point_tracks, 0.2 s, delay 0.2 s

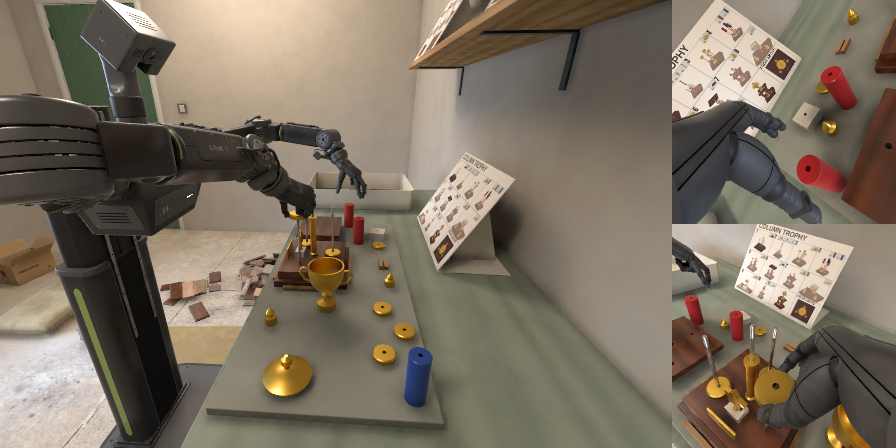R -85 -26 719, -10 62 78, 98 -7 18, 25, tips 13 11 105, 13 60 105, 5 37 56, -8 35 49, -18 34 45. L 48 -107 1069, 0 93 37, -83 -21 52, 81, tips 13 10 103, 20 -87 105, 5 -87 106, -8 -34 56, -18 -33 50. Base. Camera 440, 0 -93 -37
0: (299.0, 174.0, 0.625)
1: (288.9, 212.5, 0.715)
2: (308.2, 211.4, 0.723)
3: (0.013, 0.011, 0.105)
4: (0.013, 0.060, 0.105)
5: (0.005, 0.037, 0.056)
6: (-0.008, 0.035, 0.049)
7: (-0.018, 0.034, 0.045)
10: (349.3, 157.4, 1.025)
11: (336.6, 190.0, 1.095)
12: (361.2, 194.5, 1.043)
13: (0.013, 0.010, 0.103)
14: (0.020, -0.087, 0.105)
15: (0.005, -0.087, 0.106)
16: (-0.008, -0.034, 0.056)
17: (-0.018, -0.033, 0.050)
base: (0.000, 0.000, 0.000)

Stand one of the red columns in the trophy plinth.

0: (299.3, 179.1, 0.630)
1: (292.5, 216.6, 0.721)
2: (305.2, 215.8, 0.726)
3: (0.014, 0.019, 0.104)
4: (0.014, 0.054, 0.104)
5: (0.005, 0.038, 0.055)
6: (-0.008, 0.036, 0.049)
7: (-0.017, 0.034, 0.044)
10: (348.7, 166.8, 1.036)
11: (339.1, 198.9, 1.101)
12: (358.1, 202.6, 1.060)
13: (0.013, -0.003, 0.105)
14: (0.020, -0.076, 0.106)
15: (0.005, -0.073, 0.105)
